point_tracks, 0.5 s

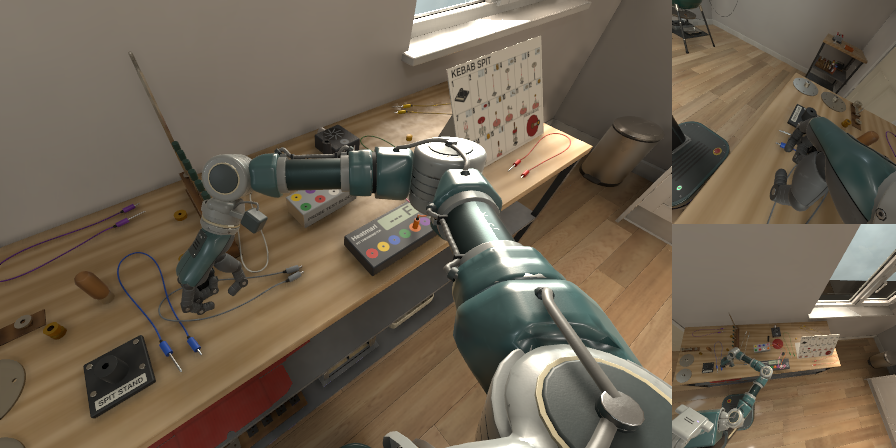R -197 136 538, 18 79 59, -78 48 -40, 15, tips 17 26 107, 17 68 108, 6 43 74, -10 41 66, -21 39 59. Base. Camera 596, 0 -65 -76
0: (191.2, 250.5, 0.467)
1: (231.7, 294.9, 0.545)
2: (213.3, 306.5, 0.531)
3: (0.017, 0.026, 0.107)
4: (0.017, 0.068, 0.108)
5: (0.006, 0.043, 0.074)
6: (-0.010, 0.041, 0.066)
7: (-0.021, 0.039, 0.059)
base: (0.000, 0.000, 0.000)

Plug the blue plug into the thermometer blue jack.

0: (159.3, 266.3, 0.474)
1: (207.5, 309.3, 0.546)
2: (189.4, 322.8, 0.530)
3: (0.016, 0.025, 0.106)
5: (0.006, 0.043, 0.073)
7: (-0.021, 0.039, 0.058)
